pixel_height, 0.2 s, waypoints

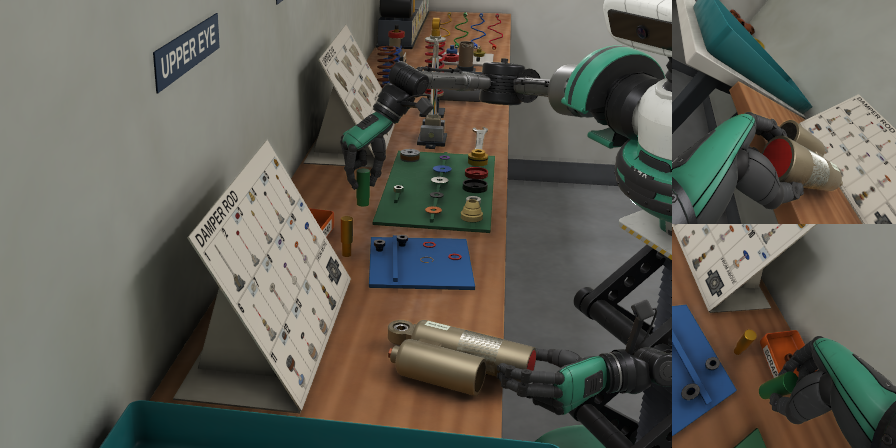R 52 650 1703, -1 100 0, -91 -1 -41, 11, tips 15 28 124, 16 64 125, 7 45 63, -11 42 56, -22 42 51. L 264 742 1172, -89 4 45, 45 1 89, 49, tips 15 -12 124, 23 -76 125, 8 -74 125, -10 -43 56, -22 -42 51. Base. Camera 767, 0 40 92, 100 0 0

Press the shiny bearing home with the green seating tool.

R368191117500498500489t502517495i502484495m500500500r500500500l500500500 L512365023500500500484t505456487i497525492m499519493r500500500l501501501 B500500500
